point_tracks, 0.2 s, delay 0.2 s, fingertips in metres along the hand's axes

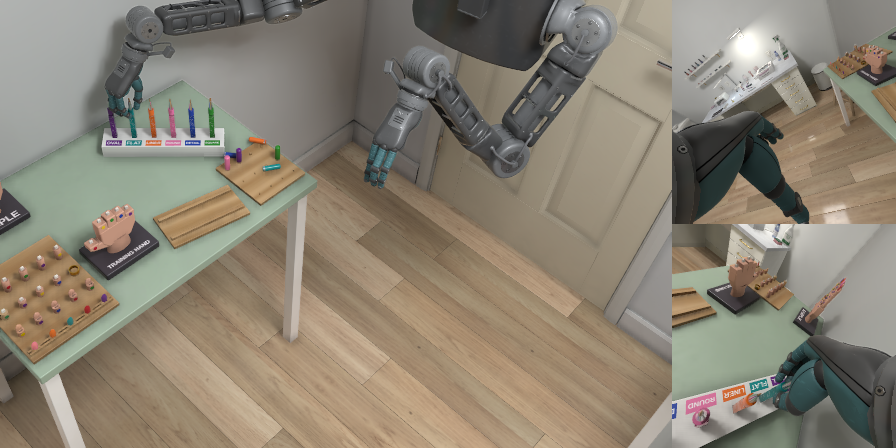R -514 -289 2057, 0 58 81, -66 61 -44, 15, tips 15 32 124, 24 62 126, 7 62 125, -10 40 66. L 101 -132 1746, -7 65 76, 52 -63 58, 96, tips 15 12 123, 21 -106 124, 4 -106 125, -13 -107 122. Base. Camera 2301, 7 -65 -76
0: (120.2, 72.9, 1.959)
1: (135.8, 104.0, 2.064)
2: (125.0, 111.7, 2.049)
3 thumb: (0.015, 0.032, 0.124)
4 index: (0.024, 0.062, 0.126)
5 middle: (0.007, 0.062, 0.125)
6 ring: (-0.010, 0.040, 0.066)
10: (389.4, 119.3, 1.655)
11: (395.4, 145.5, 1.780)
12: (369.0, 177.3, 1.712)
13 thumb: (0.015, 0.012, 0.123)
14 index: (0.021, -0.106, 0.124)
15 middle: (0.004, -0.106, 0.125)
16 ring: (-0.013, -0.107, 0.122)
base: (0.000, 0.000, 0.000)

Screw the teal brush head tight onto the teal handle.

0: (121.3, 72.8, 1.957)
1: (132.5, 102.4, 2.065)
2: (126.3, 112.1, 2.046)
10: (389.3, 119.1, 1.655)
11: (395.3, 145.4, 1.780)
12: (369.0, 177.1, 1.712)
